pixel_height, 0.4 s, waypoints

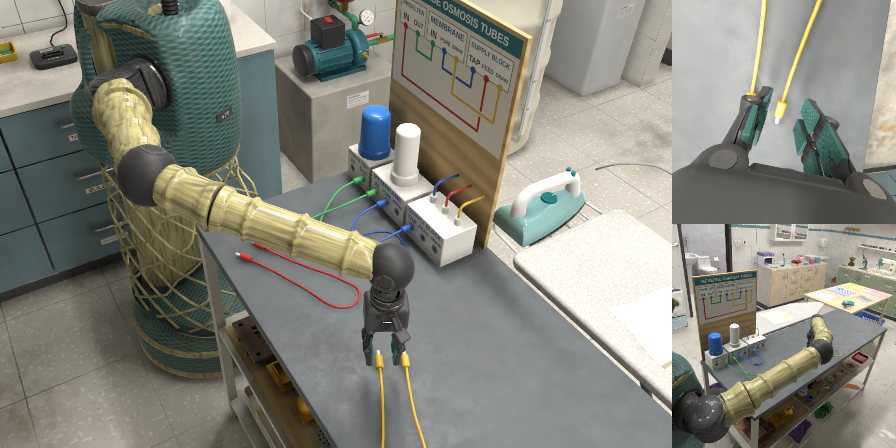R 99 1045 810, 0 100 0, -100 0 -4, 40. Camera 1122, 0 66 75, 100 -1 0

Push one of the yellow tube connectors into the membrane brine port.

R381351072500499500490
